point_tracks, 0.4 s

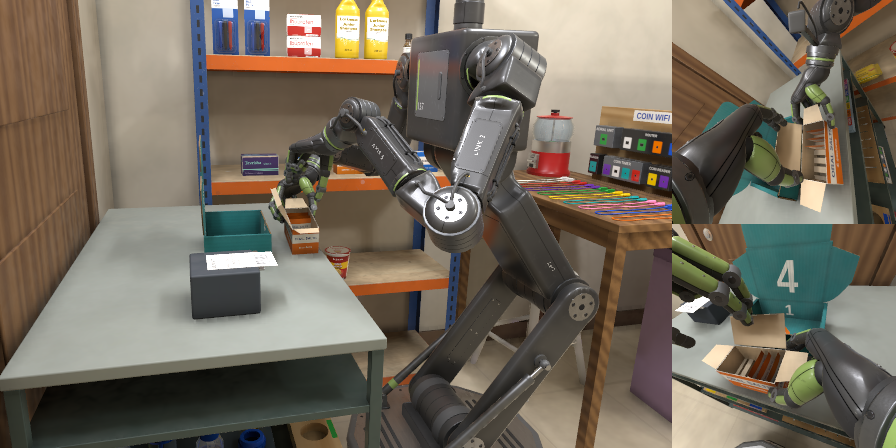R -94 -21 1274, 15 89 -43, -97 5 -24, 54, tips 15 12 124, 23 81 125, 7 81 125, -10 43 56, -22 41 51. L -68 -82 1176, -29 89 35, 64 45 -62, 77, tips 15 -1 124, 24 -93 126, 6 -93 125, -10 -40 66, -21 -39 59. Base. Camera 372, 2 -97 -26
0: (289.7, 171.7, 1.326)
1: (311.0, 213.5, 1.283)
2: (280.2, 215.0, 1.265)
3: (0.015, 0.012, 0.124)
4: (0.023, 0.081, 0.125)
5: (0.007, 0.081, 0.125)
6: (-0.010, 0.043, 0.056)
7: (-0.022, 0.041, 0.051)
10: (319.4, 133.7, 1.134)
11: (317.7, 194.8, 1.146)
12: (291.0, 176.6, 1.206)
13: (0.015, -0.001, 0.124)
14: (0.024, -0.093, 0.126)
15: (0.006, -0.093, 0.125)
16: (-0.010, -0.040, 0.066)
17: (-0.021, -0.039, 0.059)
base: (0.000, 0.000, 0.000)

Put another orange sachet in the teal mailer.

0: (289.6, 171.7, 1.326)
1: (307.9, 213.6, 1.281)
2: (283.3, 214.8, 1.267)
3: (0.016, 0.027, 0.123)
4: (0.023, 0.075, 0.125)
5: (0.006, 0.073, 0.123)
6: (-0.010, 0.042, 0.056)
7: (-0.021, 0.041, 0.051)
10: (324.0, 135.0, 1.170)
11: (309.2, 191.8, 1.159)
12: (297.3, 177.5, 1.243)
14: (0.024, -0.094, 0.126)
